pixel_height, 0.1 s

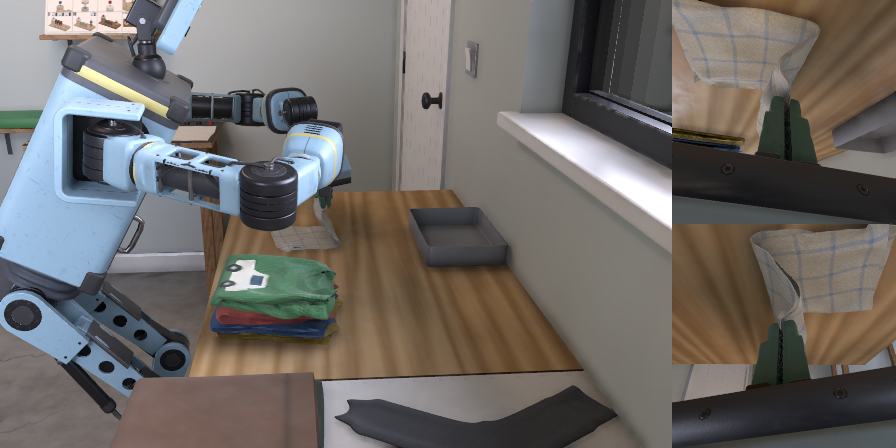R -27 494 1427, 0 86 52, -97 13 -22, 2. L -43 497 1510, 22 86 -46, 97 -13 23, 3. Base. Camera 602, 0 36 93, 100 0 0

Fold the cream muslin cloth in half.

R317204102501499498498 L311194099501499498503 B500500500
